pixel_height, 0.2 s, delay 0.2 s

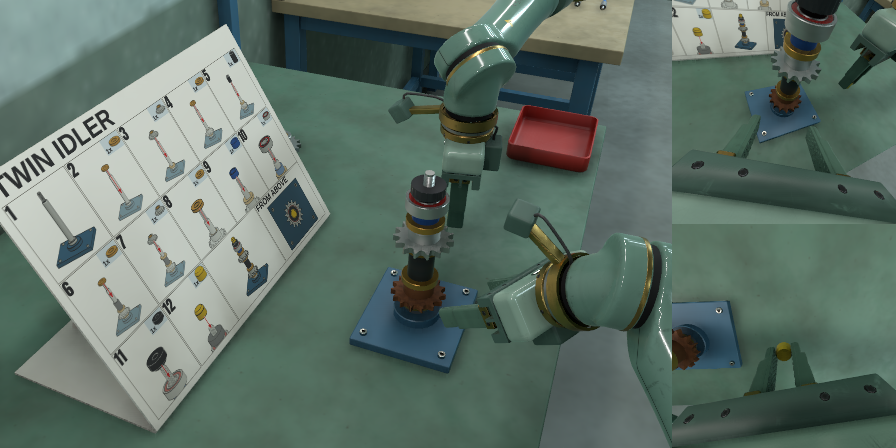R 162 547 766, 0 100 0, 19 -1 98, 21. L 153 520 562, -47 65 60, 79 0 61, 64. Base. Camera 610, 0 60 80, 100 0 0

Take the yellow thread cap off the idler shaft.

R453235019500514501490 L475301090 B500500500
